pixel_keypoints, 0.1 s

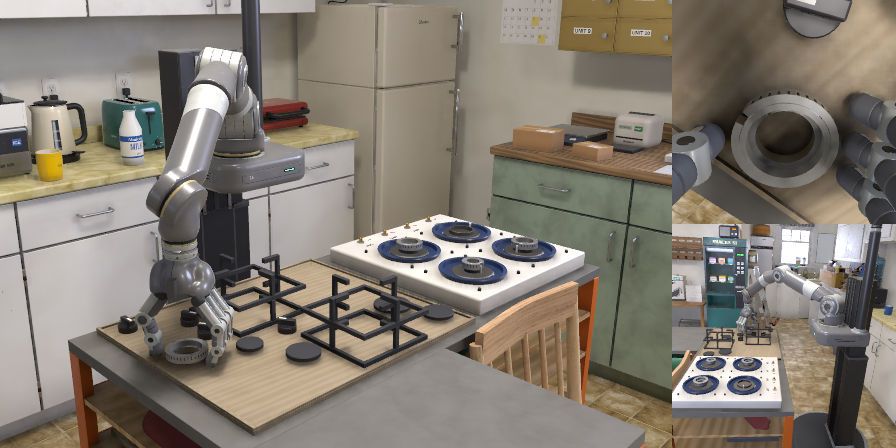R -274 222 1343, 0 96 30, 100 3 -9, 88, tips 0 -57 176, 30 55 178, 0 54 178, -30 55 178. Base. Camera 645, 0 -96 -30

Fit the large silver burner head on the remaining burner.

R347588500324678500378681500t500504500i500496500m500496500r500496500
